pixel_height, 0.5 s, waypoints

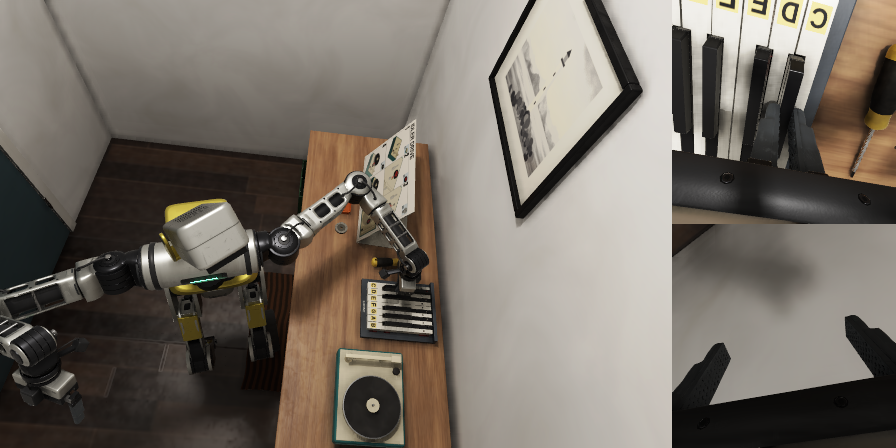R -505 1089 135, -6 91 -42, 95 -9 -31, 110. L 368 1332 563, -1 100 1, 5 0 100, 10. Base. Camera 1404, 10 85 51, 99 -11 0

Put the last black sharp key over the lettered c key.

R054407315 L397287059500500500490
